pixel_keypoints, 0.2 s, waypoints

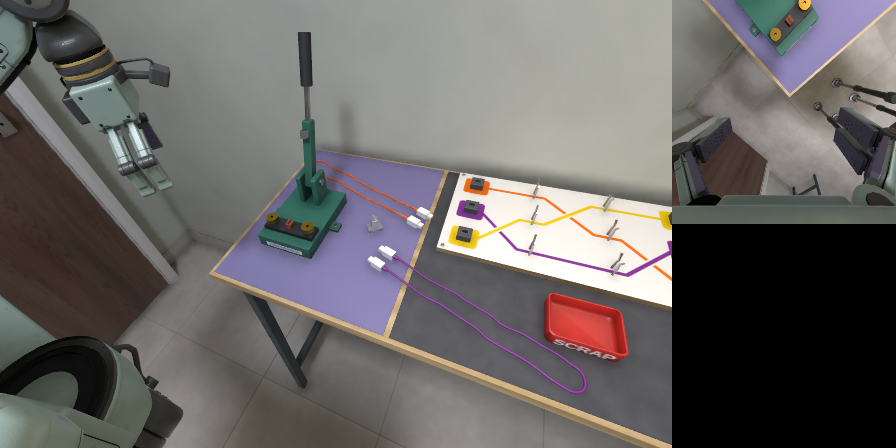R -285 -91 512, 15 66 73, 38 65 -66, 120. Camera 1328, -11 -70 -71

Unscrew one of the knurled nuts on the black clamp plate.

R273307500322391476324441528
